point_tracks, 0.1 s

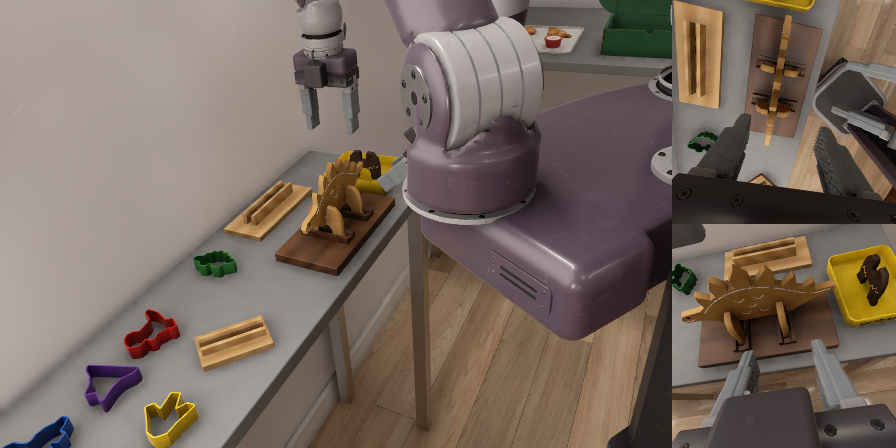R 104 -90 1050, -58 43 69, 46 -52 71, 56. L -6 -174 1007, 11 83 54, 88 17 -44, 66. Base. Camera 630, -10 -83 -54
0: (440.3, 136.8, 0.967)
1: (384.5, 182.6, 1.023)
2: (401.3, 162.9, 1.078)
10: (323.2, 52.0, 0.942)
11: (353.9, 123.8, 0.989)
12: (309.9, 119.1, 1.026)
base: (0.000, 0.000, 0.000)

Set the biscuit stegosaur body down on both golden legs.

done
